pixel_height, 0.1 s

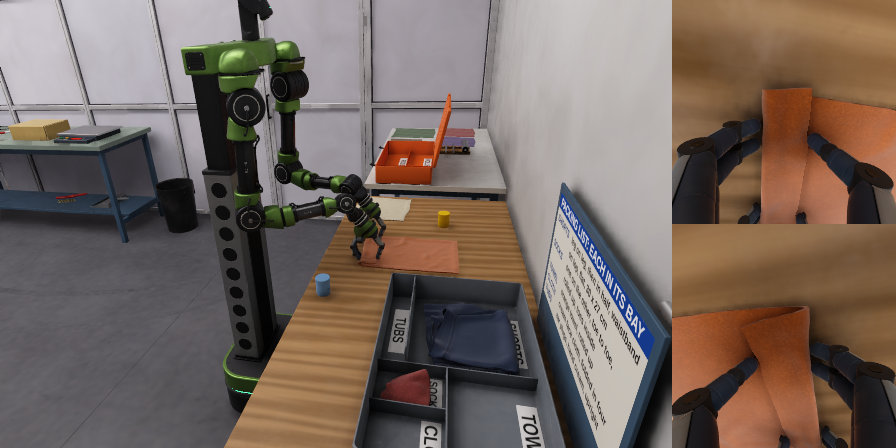R 86 829 1474, 7 99 8, -96 4 28, 57, tips 0 -38 145, 12 36 147, -12 37 146. L 108 829 1625, 3 100 -9, 98 -4 -18, 50, tips 0 34 146, 12 -33 147, -12 -33 147. Base. Camera 849, -2 42 91, 100 5 0

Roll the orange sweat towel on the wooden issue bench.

R366254020499500499482t500508500i500492500m500492500 L369236021500500500491t500492498i500506499m500506499 B500500500
